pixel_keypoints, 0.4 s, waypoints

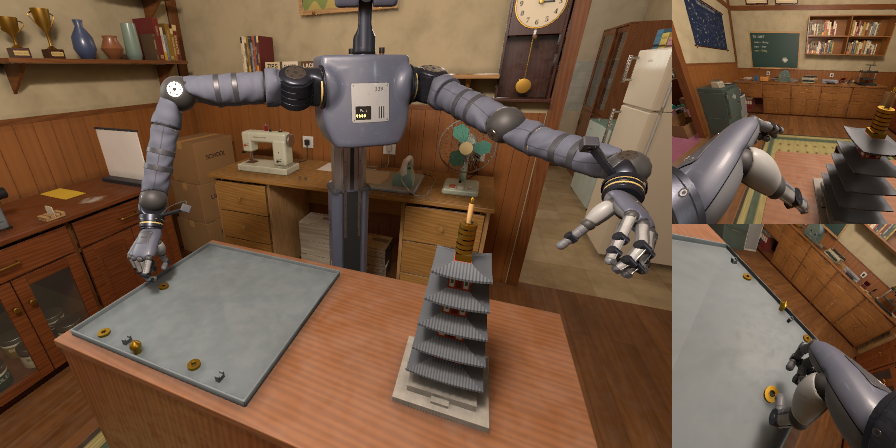R -500 149 947, 9 91 41, -6 42 -91, 23, tips 16 20 107, 17 73 108, 6 43 74, -10 41 66, -21 39 60. L 423 46 562, -66 74 11, -1 -16 99, 96, tips 15 12 123, 21 -106 124, 4 -106 125, -13 -107 122, -28 -104 102. Base. Camera 580, -1 -91 -42

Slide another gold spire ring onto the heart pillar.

R316543533333588534324603528t500500500i500501500m500500500l500500500 L801460500 B500500500
